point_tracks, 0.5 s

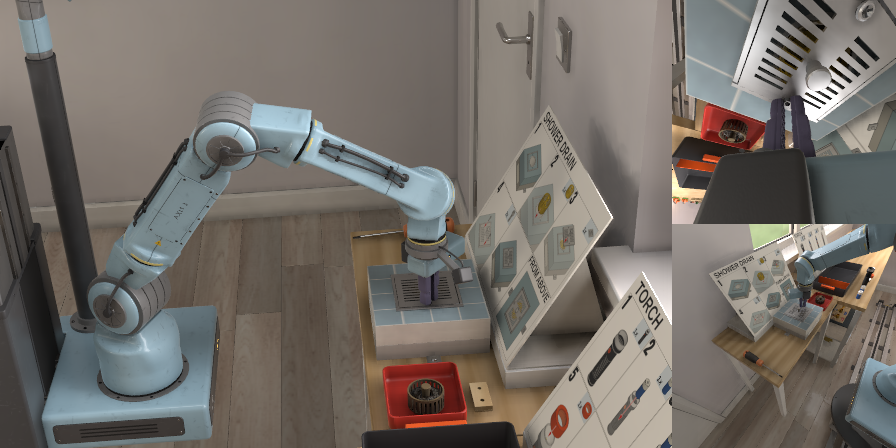R 153 120 1785, 6 87 49, 69 -39 61, 7. Base. Camera 1078, -5 -87 -49
0: (425.6, 232.6, 1.726)
1: (421.4, 298.2, 1.776)
2: (431.8, 291.1, 1.793)
base: (0.000, 0.000, 0.000)

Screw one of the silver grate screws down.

0: (424.4, 231.6, 1.729)
1: (419.8, 293.2, 1.790)
2: (431.7, 293.8, 1.786)
